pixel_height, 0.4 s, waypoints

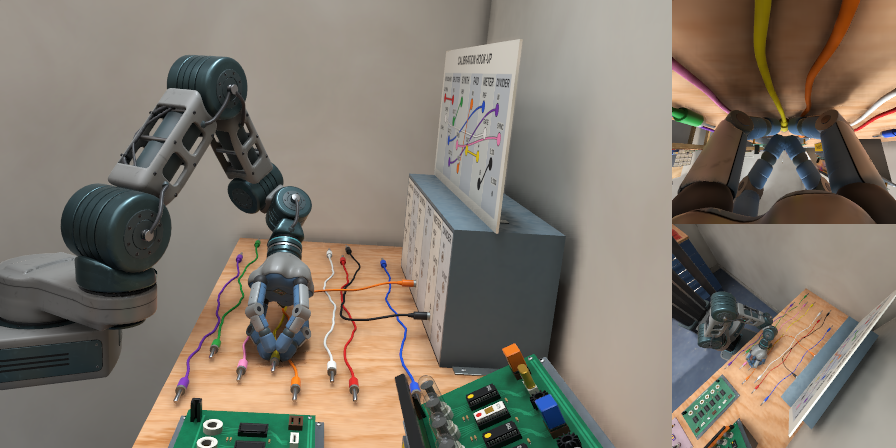R -67 421 921, 1 66 -75, 71 -53 -46, 11, tips 0 -18 157, 19 0 157, 0 12 154, -10 0 153. Base. Camera 447, 1 23 97, 100 -6 0

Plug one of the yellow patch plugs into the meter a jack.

R275335043500500500489t500508497i487500494m500495498r504500498 B500500500
